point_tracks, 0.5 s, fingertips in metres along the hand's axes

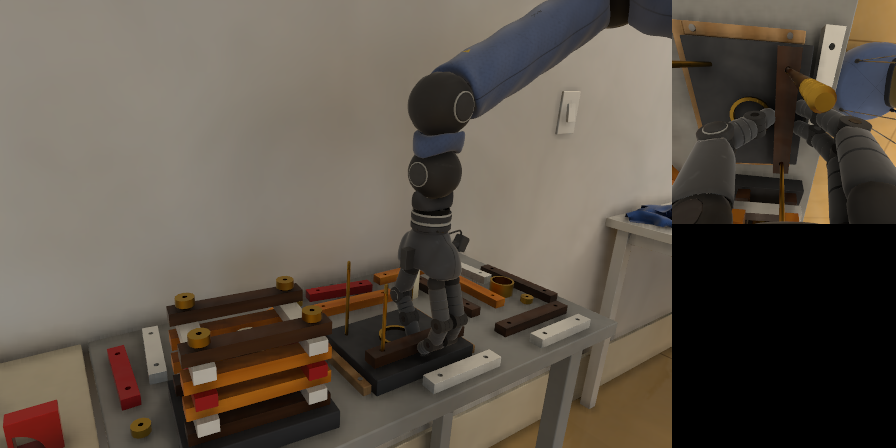R 139 176 761, -2 96 29, 53 25 -81, 22, tips 0 -22 177, 15 22 178, -15 22 178. Base. Camera 456, 2 -95 -31
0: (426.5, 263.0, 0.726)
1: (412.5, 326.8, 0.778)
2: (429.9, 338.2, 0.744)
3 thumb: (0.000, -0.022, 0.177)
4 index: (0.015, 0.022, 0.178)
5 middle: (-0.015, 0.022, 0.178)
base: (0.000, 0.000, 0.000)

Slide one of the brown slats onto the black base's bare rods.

0: (427.1, 265.6, 0.727)
1: (410.4, 327.5, 0.783)
2: (432.4, 342.2, 0.741)
3 thumb: (0.000, -0.027, 0.177)
4 index: (0.015, 0.027, 0.178)
5 middle: (-0.015, 0.026, 0.178)
